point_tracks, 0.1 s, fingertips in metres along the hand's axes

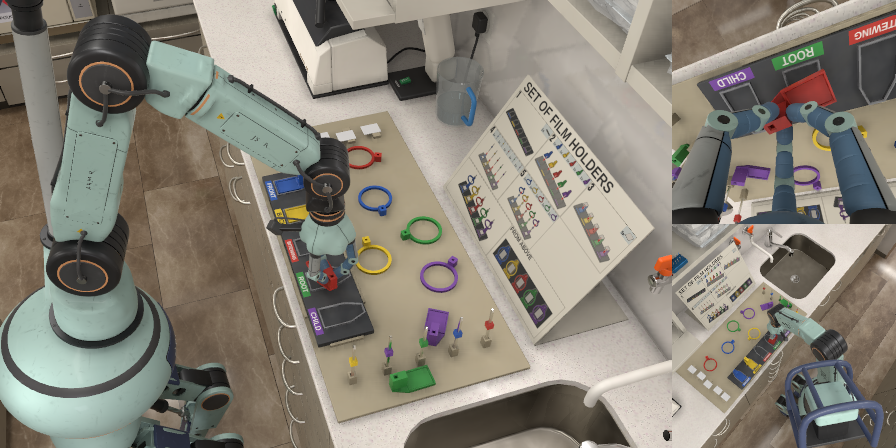R -14 86 1287, 0 68 73, 53 -62 58, 10, tips 0 -14 146, 10 5 146, -12 8 147. Base. Camera 1086, -1 -68 -74
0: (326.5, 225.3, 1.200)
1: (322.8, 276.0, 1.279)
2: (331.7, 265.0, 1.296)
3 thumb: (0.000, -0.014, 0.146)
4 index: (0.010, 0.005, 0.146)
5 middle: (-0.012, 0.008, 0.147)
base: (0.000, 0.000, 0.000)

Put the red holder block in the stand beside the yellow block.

0: (325.3, 215.1, 1.220)
1: (324.7, 264.3, 1.301)
2: (327.4, 256.0, 1.314)
3 thumb: (0.000, -0.003, 0.141)
4 index: (-0.002, 0.000, 0.139)
5 middle: (0.001, -0.003, 0.139)
